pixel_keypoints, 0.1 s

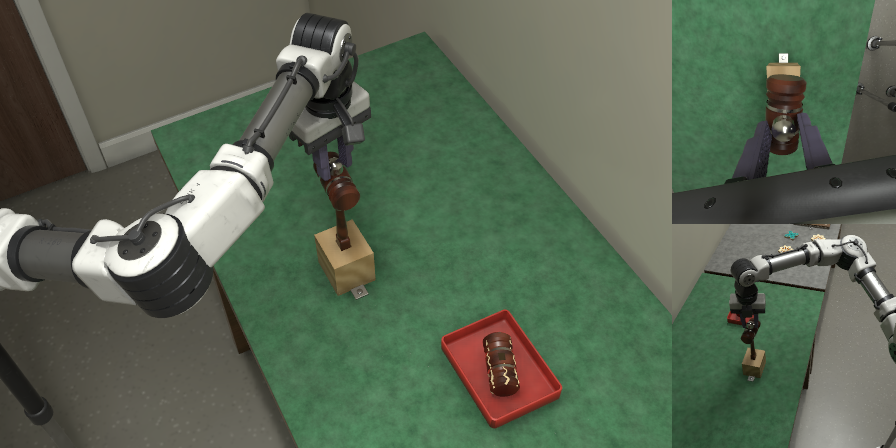R -2 -88 1272, 7 64 77, -79 51 -35, 30. Camera 1189, -8 -63 -77

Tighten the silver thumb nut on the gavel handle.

R491319500504392504491427496
